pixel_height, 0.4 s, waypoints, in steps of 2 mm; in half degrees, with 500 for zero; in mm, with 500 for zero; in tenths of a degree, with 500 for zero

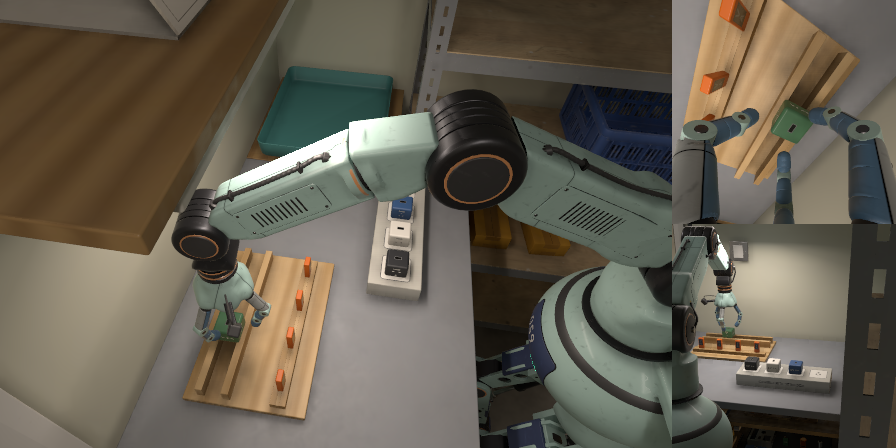R -170 699 379, -1 100 0, -99 -1 16, 65, tips 0 -40 146, 35 20 147, -35 20 146. Base. Camera 1597, 1 76 65, 100 -2 0

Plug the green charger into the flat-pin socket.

R234324433500499500501t500500500i501500499m500500500 B500500500
